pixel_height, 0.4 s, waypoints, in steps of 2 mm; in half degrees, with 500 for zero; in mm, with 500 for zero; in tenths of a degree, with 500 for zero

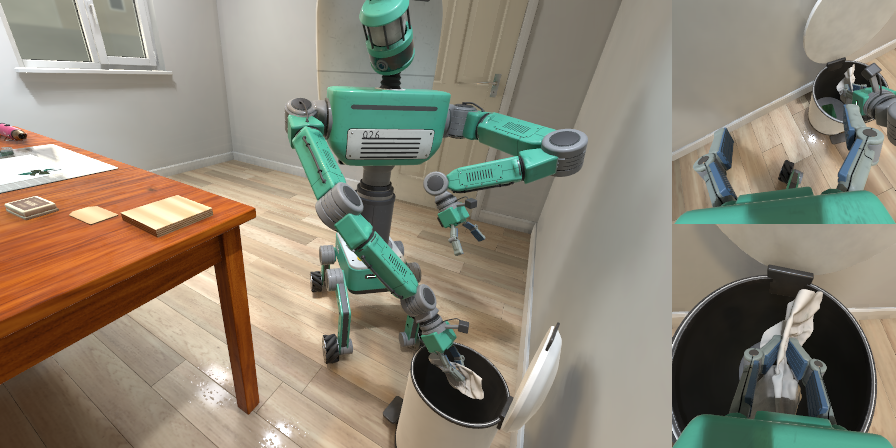R 357 702 534, 50 67 -55, -74 0 -67, 3. L 423 455 778, 47 70 -53, -75 0 -66, 116. Base. Camera 1059, 2 45 89, 100 -4 0

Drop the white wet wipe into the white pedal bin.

R460374178500500499549 L471246302500500500500 B500500500
